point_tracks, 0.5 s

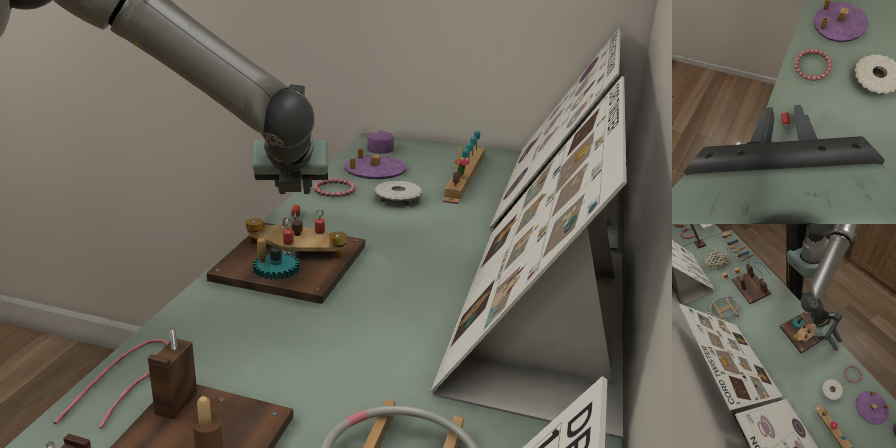R -68 -62 1149, 0 35 94, 100 0 0, 29. Camera 1260, 0 -91 -42
0: (289.2, 152.1, 1.037)
1: (278.6, 184.8, 1.149)
2: (308.6, 184.9, 1.149)

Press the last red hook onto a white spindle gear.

0: (289.6, 161.7, 1.046)
1: (278.6, 193.3, 1.158)
2: (308.4, 193.2, 1.158)
